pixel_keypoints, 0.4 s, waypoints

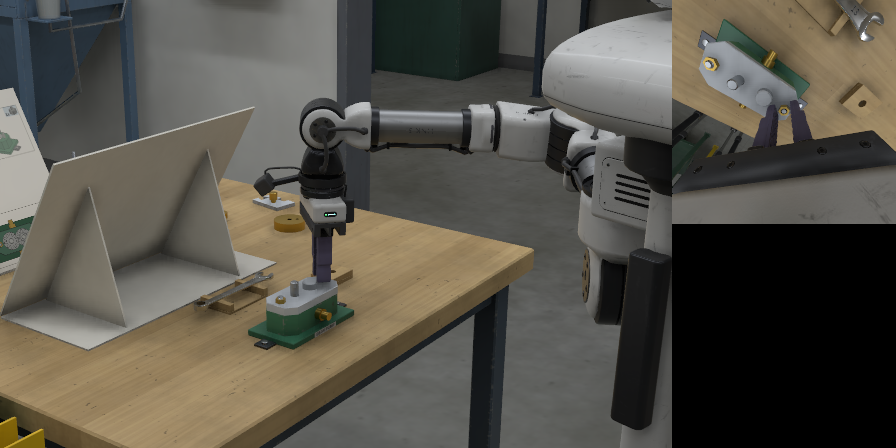R -21 69 1666, -1 94 33, -22 -32 92, 19. Base. Camera 683, 0 -94 -33

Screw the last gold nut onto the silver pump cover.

R485454500496572506473565494 B500500500
